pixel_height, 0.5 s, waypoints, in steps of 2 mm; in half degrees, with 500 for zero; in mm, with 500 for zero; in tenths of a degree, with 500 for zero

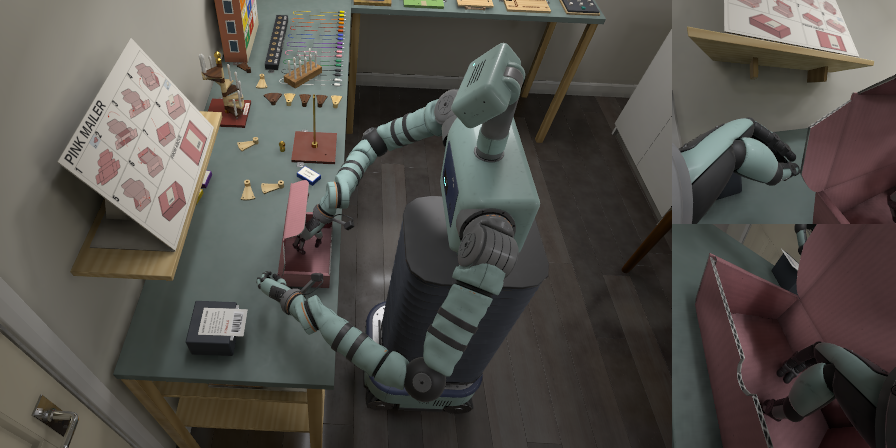R -51 1177 859, 0 100 0, -88 0 -47, 34, tips 12 15 105, 18 62 105, 4 62 105. L -143 1075 689, -13 60 79, 97 25 -3, 2, tips 13 -32 105, 18 -47 105, 3 -47 106. Base. Camera 2042, 2 78 63, 100 -2 0

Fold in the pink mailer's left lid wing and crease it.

R309249427500500500501t502501500i501502500m499501501 L292274474501500523501i500500500m500500499 B500500500
